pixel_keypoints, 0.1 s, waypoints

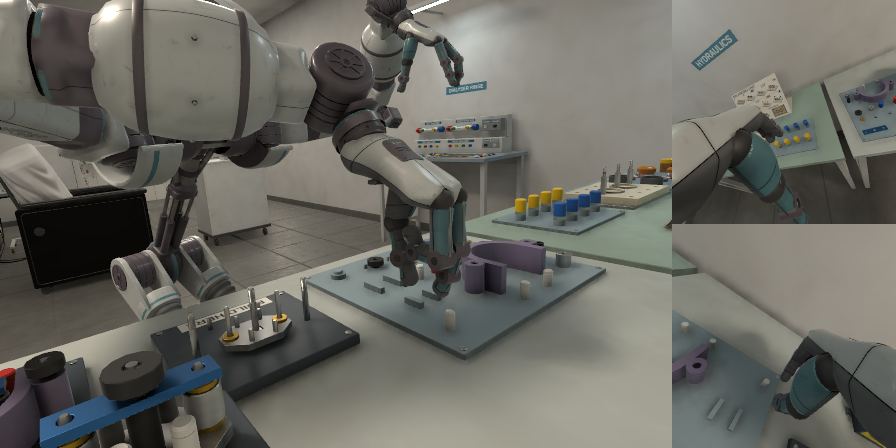R 102 60 463, 8 97 22, 60 13 -79, 11, tips 21 36 153, 23 81 155, 9 54 93. L 239 -371 1046, 8 97 23, -83 -6 55, 119, tips 22 14 152, 30 -130 154, 6 -130 154. Camera 241, -7 -97 -23

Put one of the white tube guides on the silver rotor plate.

R591423509589574495608581502t500499500i501498500m500499499 L588215499565293499615283499
